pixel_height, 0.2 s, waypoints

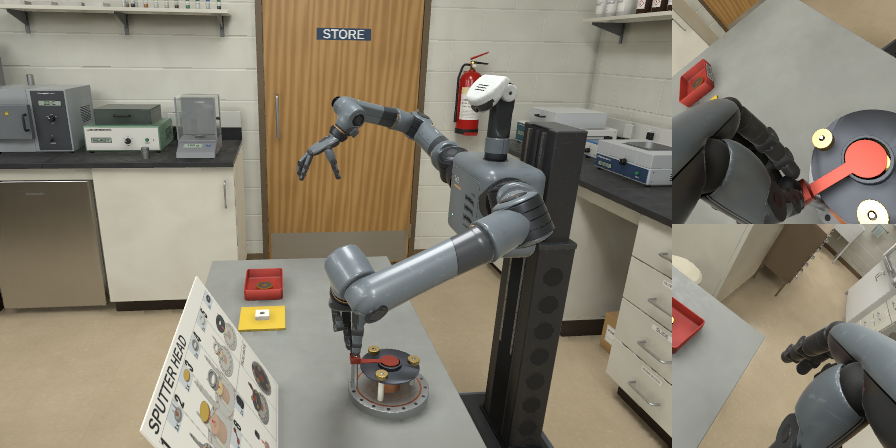R -47 392 1618, -1 100 1, -99 0 -10, 96, tips 17 -13 122, 29 106 123, 6 107 125, -18 107 121. L 48 561 888, 7 99 -9, 11 -10 -99, 9, tips 17 -31 123, 24 -56 125, 6 -57 124, -13 -42 57. Base. Camera 681, 1 33 95, 100 -2 0

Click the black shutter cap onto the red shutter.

R319175290 L356344119500500500491t502484495i499509496m500507497r500501501 B500500500
